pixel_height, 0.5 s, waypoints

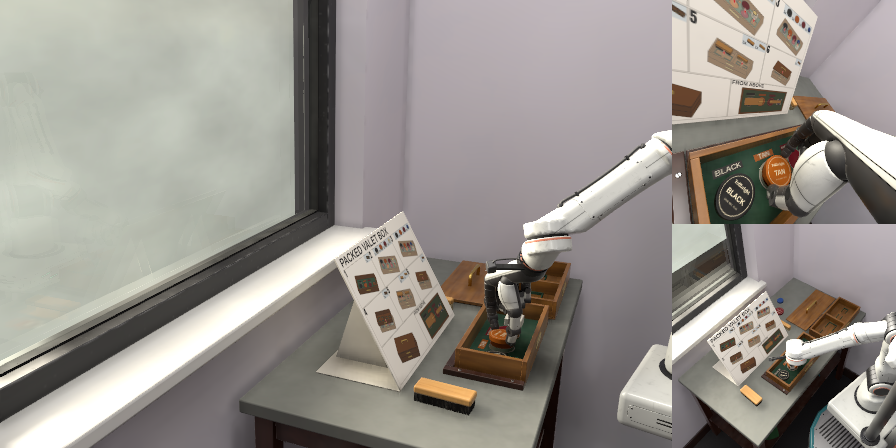R 381 642 1397, 4 100 1, -23 0 97, 34, tips 21 27 176, 21 103 178, 9 62 94, -14 59 84, -31 58 76. Base. Camera 703, 0 27 96, 100 -1 0

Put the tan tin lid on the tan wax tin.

R501335045500500500485t501507499i500493499m500500500r500500500l501500500 B500500500
